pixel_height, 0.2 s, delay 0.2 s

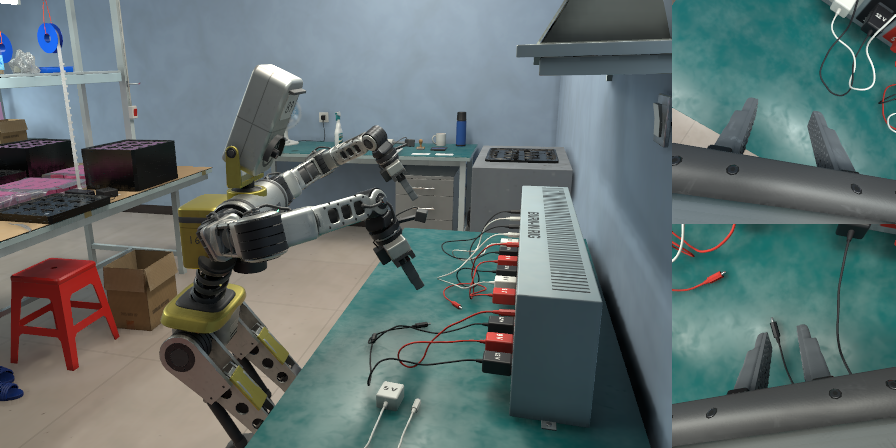R 166 475 1216, 48 87 7, 16 0 -99, 28. L 224 399 1754, 55 84 2, 3 0 -100, 54. Base. Camera 605, -1 27 96, 100 3 0

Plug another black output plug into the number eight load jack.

R406300072501493501500 L411193206 B500500500
